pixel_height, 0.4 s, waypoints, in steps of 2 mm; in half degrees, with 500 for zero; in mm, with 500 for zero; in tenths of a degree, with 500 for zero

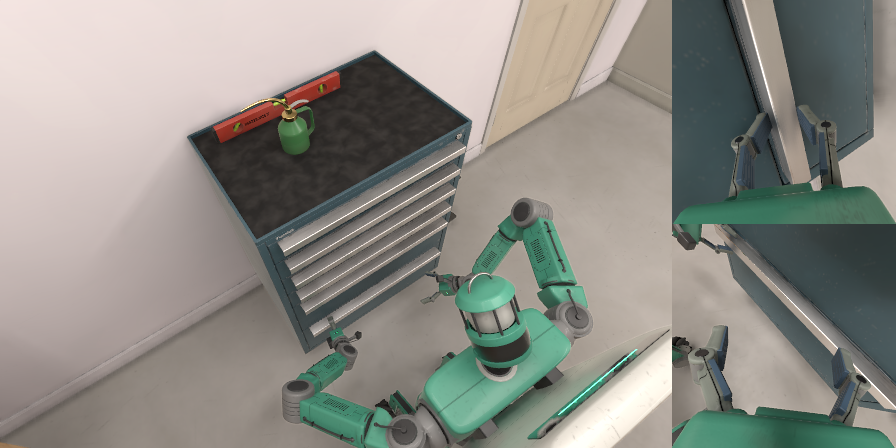R 238 1546 761, -79 58 21, 26 0 97, 112. L -154 1648 660, -30 48 83, 24 88 -42, 34. Base. Camera 2039, -7 81 58, 100 8 0

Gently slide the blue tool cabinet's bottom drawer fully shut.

R423287247 L331322196500500500517
